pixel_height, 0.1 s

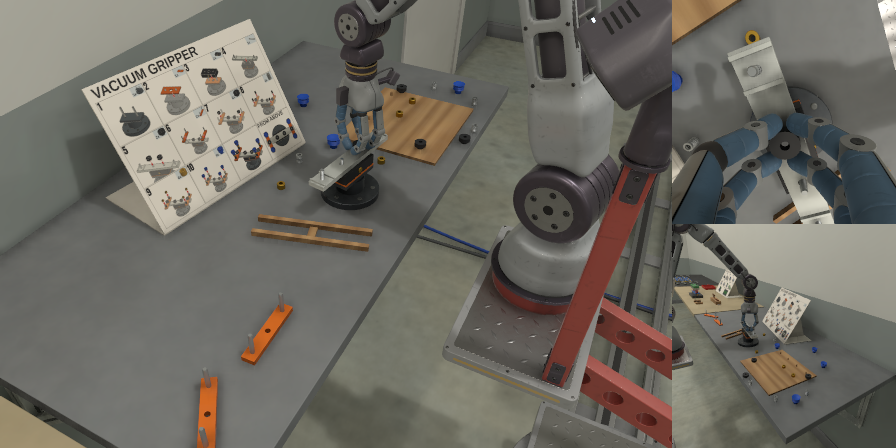R 47 641 1009, 0 100 0, 59 0 -81, 3, tips 18 -9 147, 18 10 147, -18 10 147, -18 -10 147. Base. Camera 750, 0 65 76, 100 0 0

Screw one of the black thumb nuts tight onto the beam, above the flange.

R358142109500510500497t500504500i500494499m500494500r500505500 B500500500
